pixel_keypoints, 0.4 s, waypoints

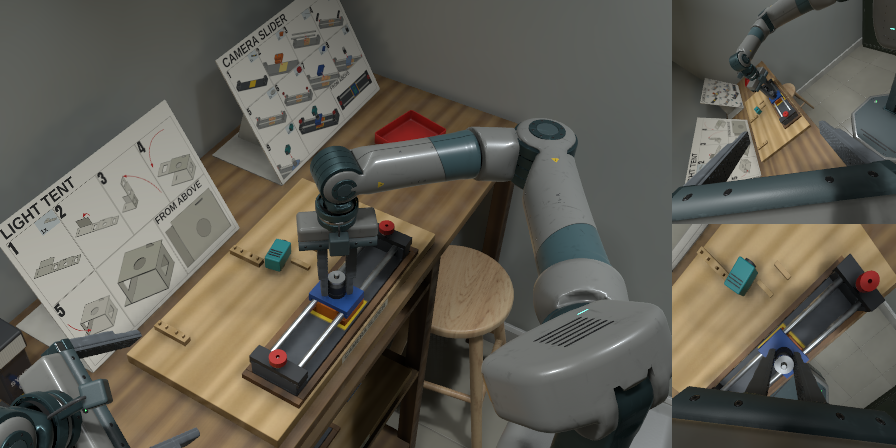R 1 109 1449, 0 72 70, 99 -7 7, 32. L -214 196 986, 41 -2 91, 55 80 -23, 128. Base. Camera 1983, 0 -72 -70

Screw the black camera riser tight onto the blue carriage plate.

R500519500488592501511590499 L253776500 B500500500
